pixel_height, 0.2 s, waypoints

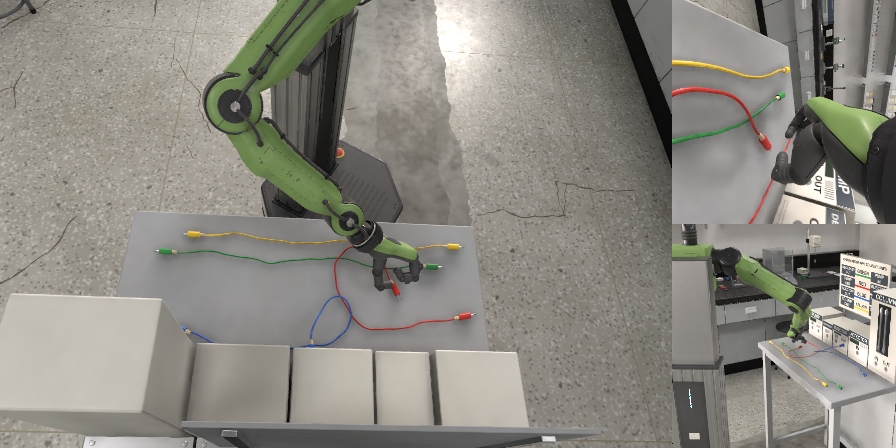R 217 972 363, 19 73 -65, 95 2 31, 14, tips 17 26 106, 17 68 107, 6 43 74, -10 40 66. Base. Camera 1008, 8 88 46, 100 -9 0

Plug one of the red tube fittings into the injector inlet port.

R396289010497505496501t500500501i500500500m500500499r500500500 B500500500
